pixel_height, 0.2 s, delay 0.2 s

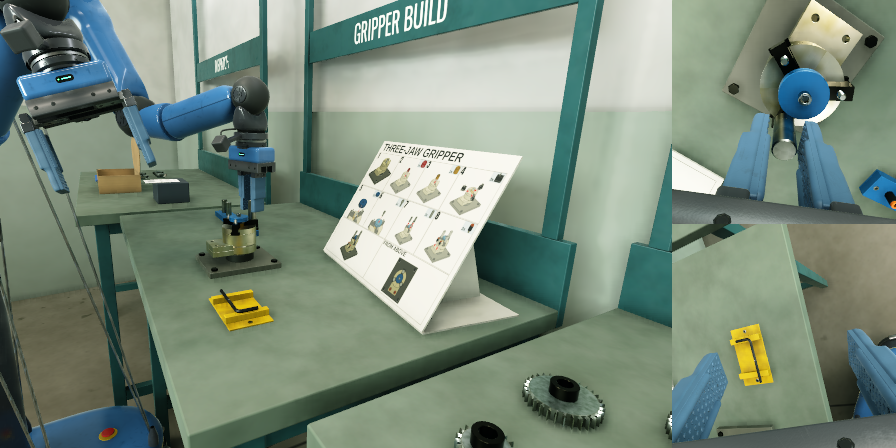R -284 66 510, 39 91 -15, -86 30 -42, 94. L -173 177 859, 0 100 0, -77 0 64, 25. Base. Camera 305, 1 24 97, 100 -3 0

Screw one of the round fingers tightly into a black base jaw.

R105168239 L251204128500397500500 B500500500
